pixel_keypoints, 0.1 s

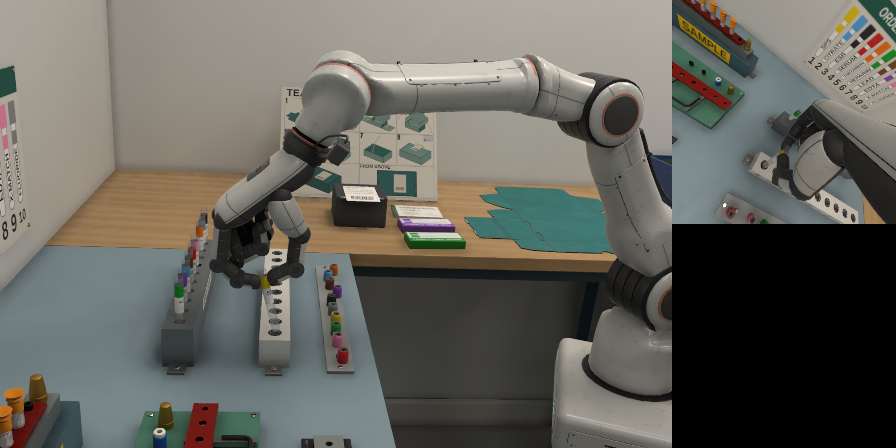R -101 88 935, 10 93 34, -99 12 -4, 0, tips 25 51 154, 26 80 157, 9 64 89, -14 61 80, -31 59 73. Camera 514, 6 -94 -33

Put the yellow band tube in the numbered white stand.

R416477501437594501419598501t501506497i501493497m500500500r500500500l501500501
